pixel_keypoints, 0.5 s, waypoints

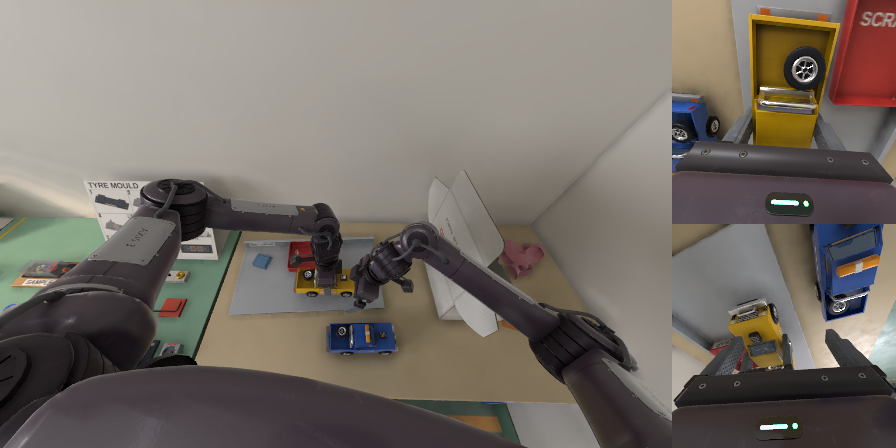R 49 189 651, -37 53 76, -22 75 -63, 110. L -27 188 741, 0 64 77, 0 -77 64, 71. Base. Camera 762, 0 -64 -77

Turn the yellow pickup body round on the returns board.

R536573500519566500511628500 L490563531491566535491613518 B500500500
